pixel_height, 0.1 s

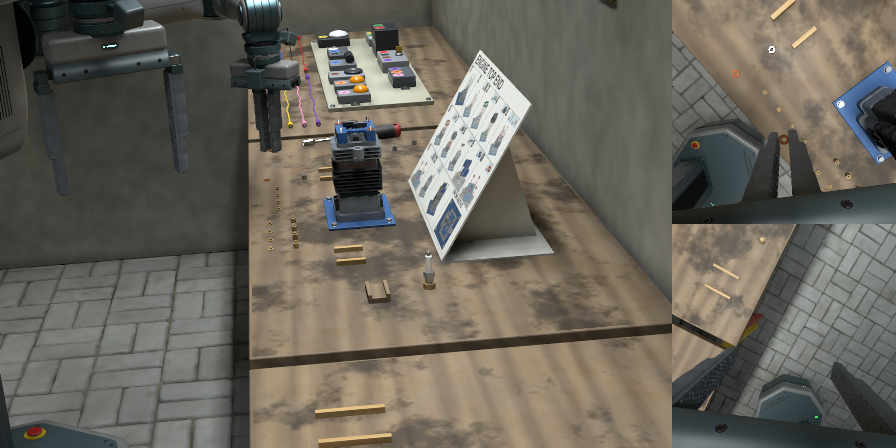R -269 385 1200, 0 100 0, -91 0 -41, 128. L -162 619 2052, 0 100 0, 90 -1 -43, 13. Base. Camera 734, -2 36 93, 100 6 0

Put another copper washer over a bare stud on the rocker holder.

R122171348 L288112181500500500487 B500500500
